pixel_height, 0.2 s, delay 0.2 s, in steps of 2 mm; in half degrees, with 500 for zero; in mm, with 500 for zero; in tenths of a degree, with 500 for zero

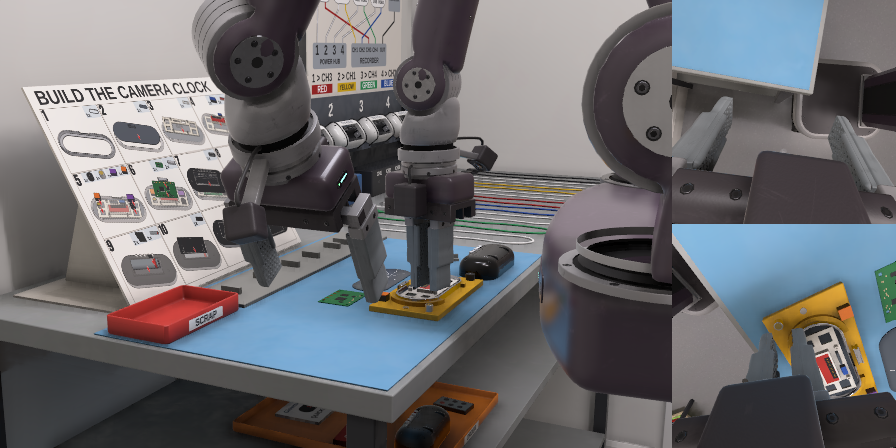R 110 261 961, 3 100 -1, -73 3 69, 17. L -14 189 708, 22 87 45, 89 1 -45, 94. Base. Camera 1089, 0 20 98, 100 0 0

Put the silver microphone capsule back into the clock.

R428284411500468505500 L318273450 B500500500
